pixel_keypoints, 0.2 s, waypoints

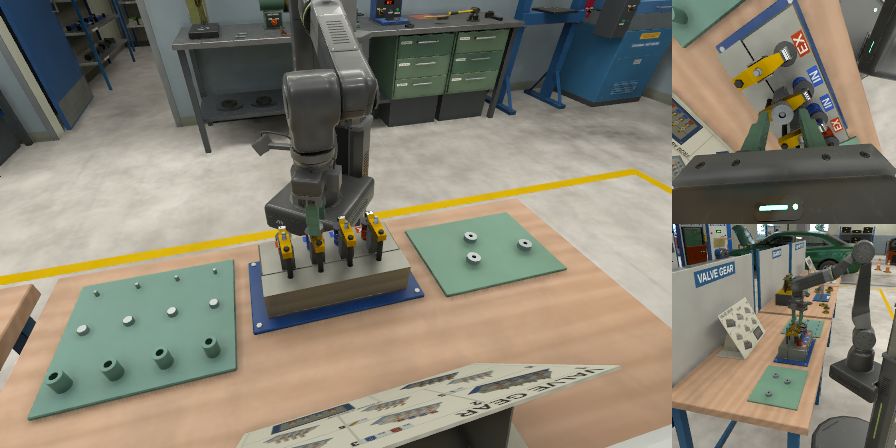R -35 -5 625, 1 77 63, 17 -62 76, 39. Base. Camera 561, -1 -78 -63

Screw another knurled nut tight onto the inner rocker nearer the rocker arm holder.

R491392485491495486496466487 B500500500
